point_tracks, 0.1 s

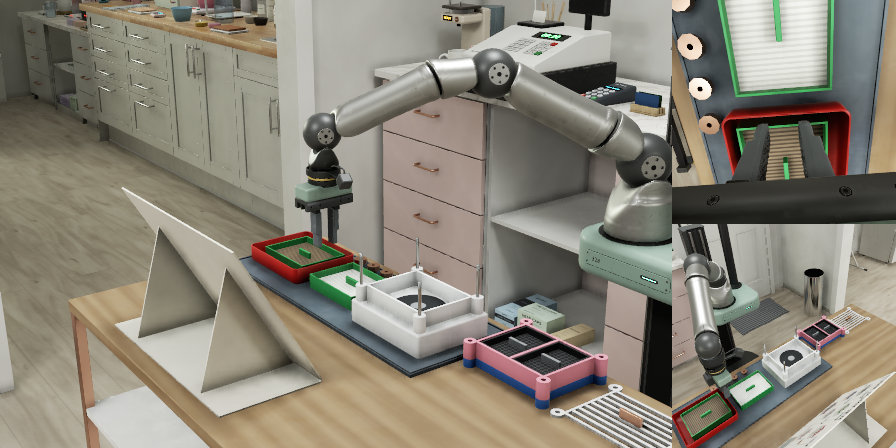R -22 30 1983, 2 95 32, -83 20 -53, 26. Base. Camera 771, -2 -94 -33
0: (322.6, 181.4, 1.944)
1: (333.4, 235.4, 1.995)
2: (314.7, 240.1, 1.970)
base: (0.000, 0.000, 0.000)

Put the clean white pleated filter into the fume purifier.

0: (334.7, 183.0, 1.904)
1: (345.5, 238.1, 1.955)
2: (326.4, 242.8, 1.931)
